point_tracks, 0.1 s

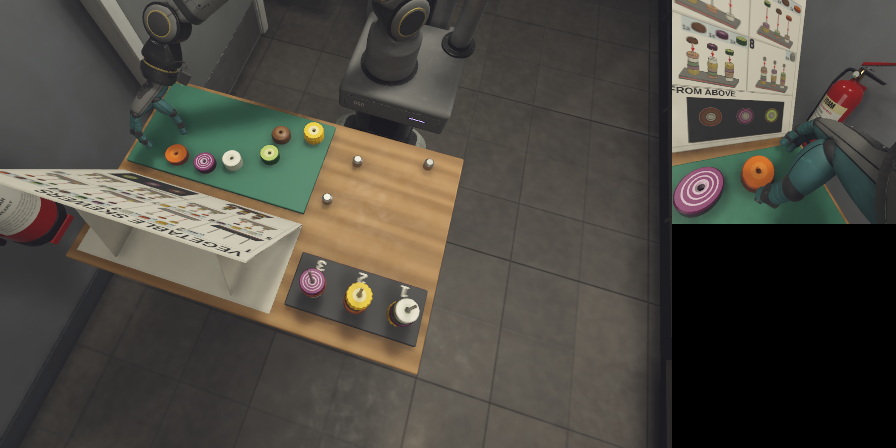R -361 -185 726, 15 65 75, -91 39 -16, 60, tips 13 3 105, 18 75 106, 4 75 106. Base. Camera 690, 1 -34 -94
0: (130.1, 80.9, 0.637)
1: (182.5, 128.6, 0.733)
2: (145.1, 141.9, 0.720)
3: (0.013, 0.003, 0.105)
4: (0.018, 0.075, 0.106)
5: (0.004, 0.075, 0.106)
base: (0.000, 0.000, 0.000)

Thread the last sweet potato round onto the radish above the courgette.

0: (134.0, 87.1, 0.643)
1: (185.4, 133.6, 0.739)
2: (148.3, 146.8, 0.727)
4: (0.018, 0.076, 0.105)
